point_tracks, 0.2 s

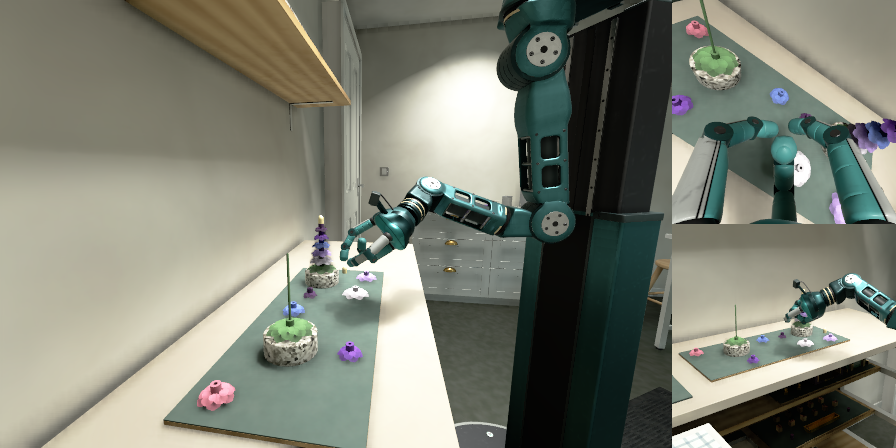R 31 80 658, -78 62 6, 0 -9 100, 19, tips 0 -16 144, 13 7 152, 19 -11 99. Camera 1149, -1 -98 -18
0: (393.6, 225.7, 0.651)
1: (349.7, 262.3, 0.639)
2: (348.9, 258.5, 0.677)
3: (0.000, -0.016, 0.144)
4: (0.013, 0.007, 0.152)
5: (0.019, -0.011, 0.099)

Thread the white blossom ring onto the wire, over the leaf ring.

0: (393.6, 225.7, 0.651)
1: (349.8, 262.4, 0.637)
2: (348.9, 258.4, 0.678)
4: (0.015, 0.009, 0.151)
5: (0.019, -0.011, 0.100)
